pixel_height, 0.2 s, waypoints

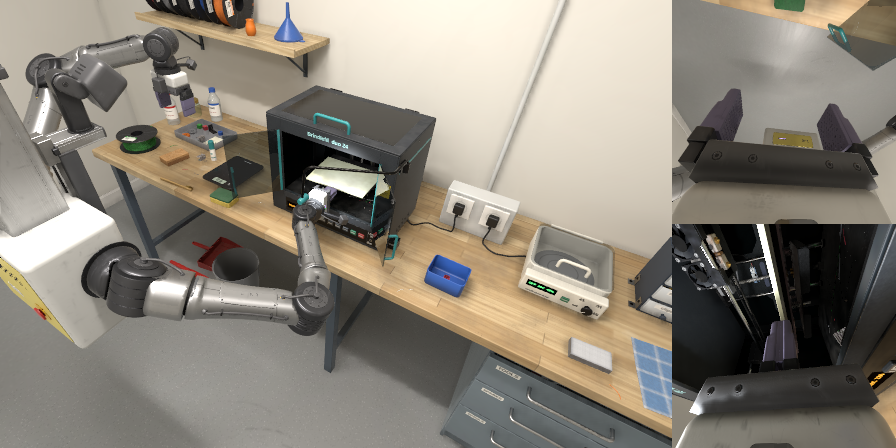R 14 727 1011, 47 1 88, 0 100 -1, 0. L -458 470 1060, 0 100 0, 85 0 -52, 94. Base. Camera 897, 3 65 76, 100 -5 0

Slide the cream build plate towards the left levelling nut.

R330190171500500500500 L176105427 B500499501
